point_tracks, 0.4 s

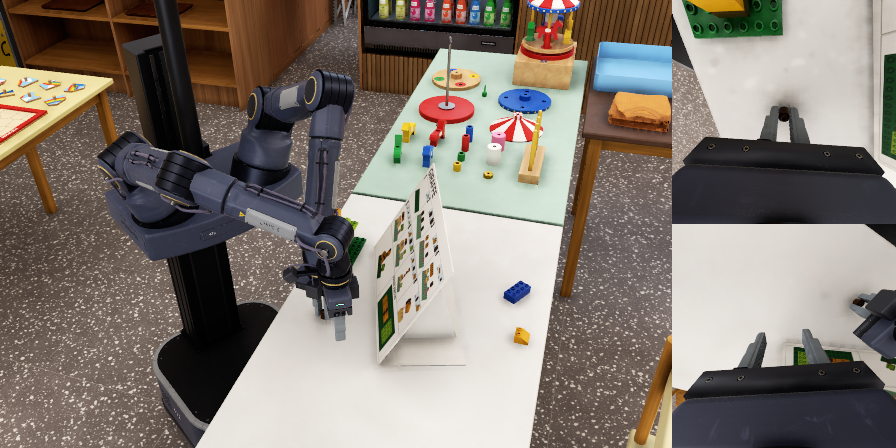R 4 208 1399, 4 81 58, -17 -57 81, 52. L -30 208 1602, 5 81 58, 89 23 -40, 15. Base. Camera 1118, -5 -81 -58
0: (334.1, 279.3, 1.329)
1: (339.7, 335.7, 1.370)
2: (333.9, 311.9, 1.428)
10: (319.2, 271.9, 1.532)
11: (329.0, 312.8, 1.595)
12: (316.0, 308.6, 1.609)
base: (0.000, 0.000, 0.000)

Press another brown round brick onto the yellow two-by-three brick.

0: (334.2, 279.4, 1.329)
1: (339.8, 335.7, 1.370)
2: (333.9, 311.9, 1.428)
10: (318.8, 267.7, 1.527)
11: (325.9, 308.1, 1.593)
12: (318.4, 305.7, 1.601)
